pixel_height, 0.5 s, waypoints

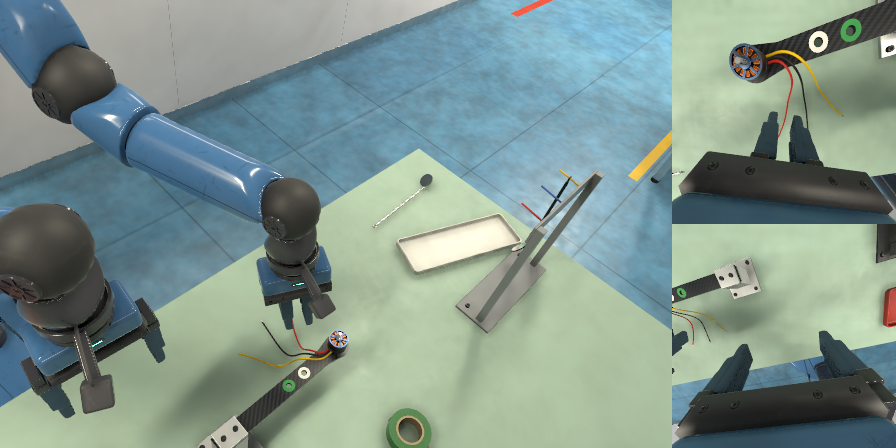R -172 565 242, 5 100 -1, -77 4 -64, 94. L 38 670 397, 13 99 -7, -95 11 -29, 20. Camera 726, 11 75 66, 99 -14 0

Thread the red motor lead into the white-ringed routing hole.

R113380142 L295321037
